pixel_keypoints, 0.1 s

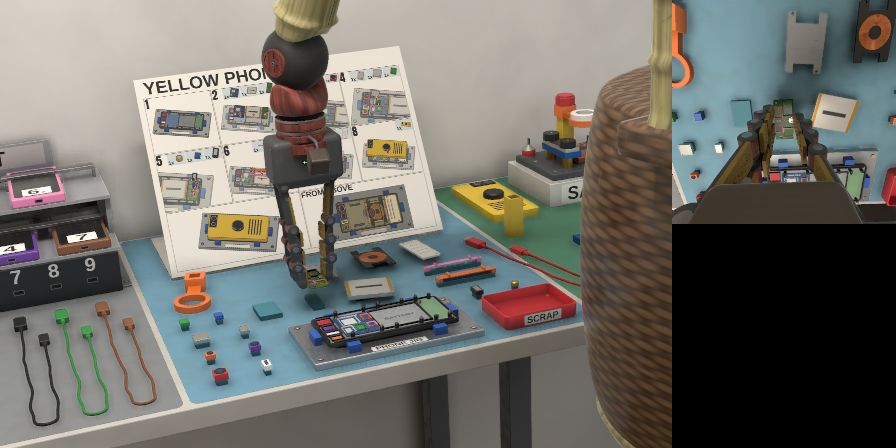R -31 55 1458, 7 94 34, 95 -17 27, 25. Base. Camera 1386, -7 -94 -33

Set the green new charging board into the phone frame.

R478418491471553491501545490 B500500500
